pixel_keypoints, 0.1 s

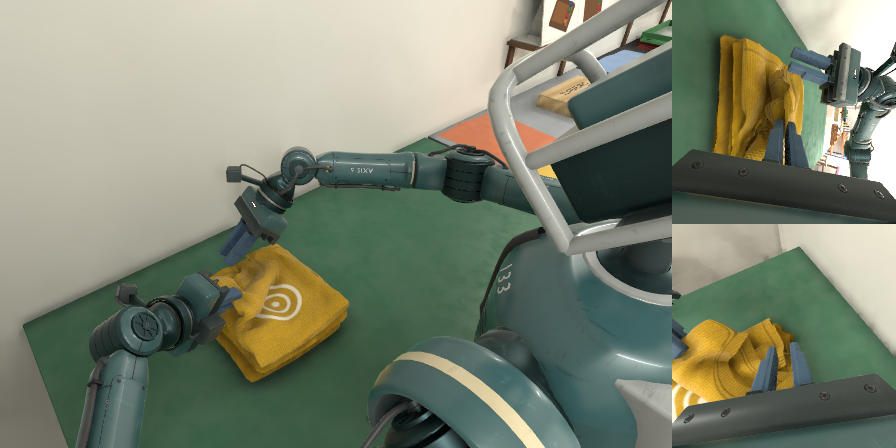R -196 56 831, -63 76 17, -47 -54 70, 18. L -166 117 714, 36 -7 93, 52 -82 -26, 5. Base. Camera 638, -1 -79 -62

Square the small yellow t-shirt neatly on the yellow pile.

R433453493397538494391521494 L344639500397601501392615499
